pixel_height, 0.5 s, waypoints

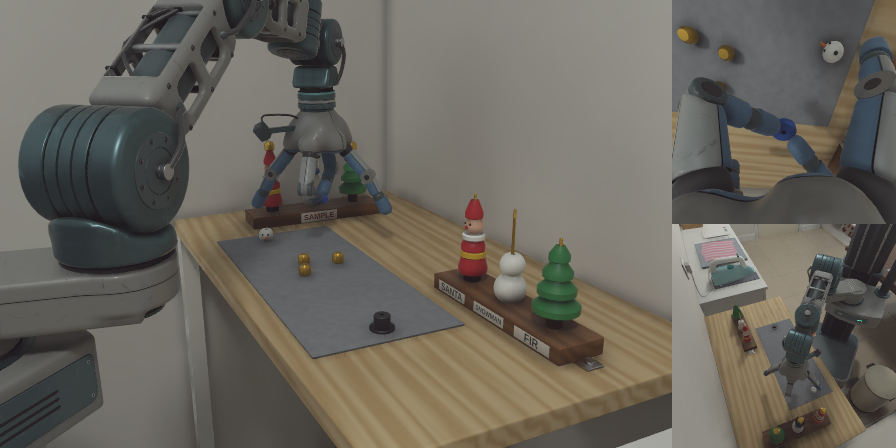R -32 304 1076, 0 100 0, 26 0 97, 18, tips 0 -19 127, 108 0 150, 0 19 128, -108 0 150. Camera 370, -1 30 95, 100 2 0

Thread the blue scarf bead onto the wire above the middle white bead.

R366193110500503500485t500502498i499500501m500497498r501500501
